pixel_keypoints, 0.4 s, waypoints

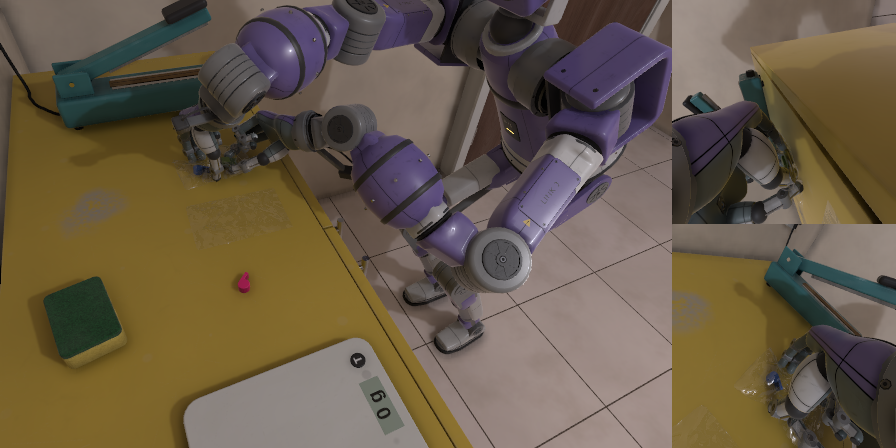R -223 -102 743, -7 69 72, -65 -58 49, 47, tips 14 15 124, 24 77 125, 6 76 125, -10 40 65. L -177 -110 757, -86 50 6, 34 66 -67, 16, tips 15 -25 124, 15 -69 126, 6 -44 76, -10 -40 66. Camera 488, 7 -70 -71

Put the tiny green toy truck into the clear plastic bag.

R358318503378426505361397501t501501500i500500500m500500500r500500500 L464346499407410497402389502t500501500i500500499m500500499r500500499
